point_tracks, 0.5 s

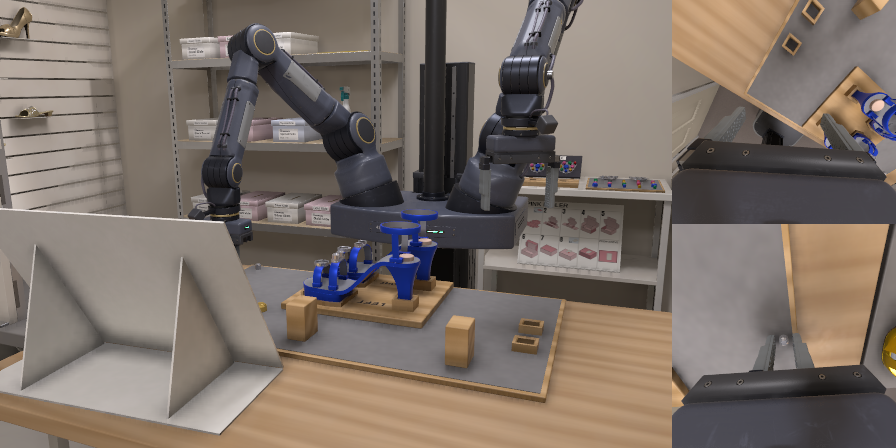R -240 107 1348, 2 98 22, -90 -8 43, 24. L 330 -40 1101, 2 98 21, -99 4 -10, 110. Base. Camera 1199, -2 -98 -22
0: (224.0, 218.4, 1.322)
1: (235.5, 272.3, 1.338)
2: (219.1, 270.1, 1.358)
10: (519.9, 134.6, 1.076)
11: (482.1, 202.5, 1.095)
12: (550.9, 200.0, 1.108)
base: (0.000, 0.000, 0.000)

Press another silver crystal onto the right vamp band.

0: (224.0, 218.6, 1.323)
1: (232.3, 272.1, 1.343)
2: (222.2, 270.7, 1.355)
10: (520.0, 134.6, 1.076)
11: (482.2, 202.4, 1.095)
12: (551.0, 199.9, 1.108)
